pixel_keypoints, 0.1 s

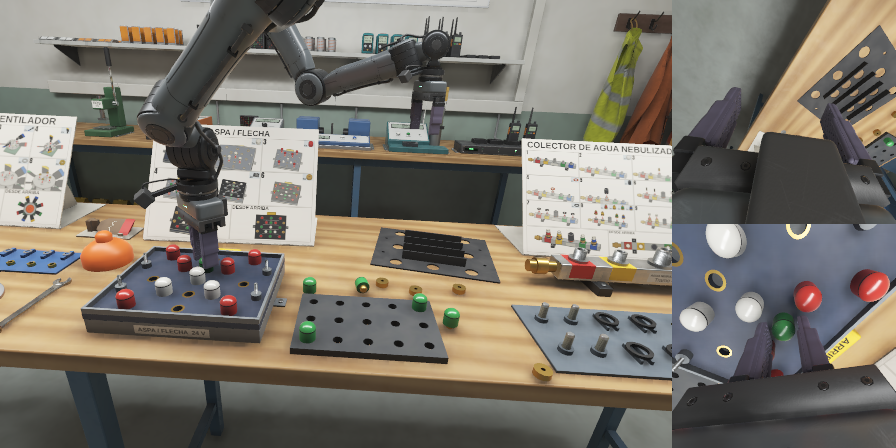R -250 62 698, -4 92 38, -67 -31 67, 31. L 249 -273 1030, -4 92 38, 30 37 -88, 94. Base. Camera 399, 4 -92 -38

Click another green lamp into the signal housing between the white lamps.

R370436482383536482370522483 L592287500 B500500500
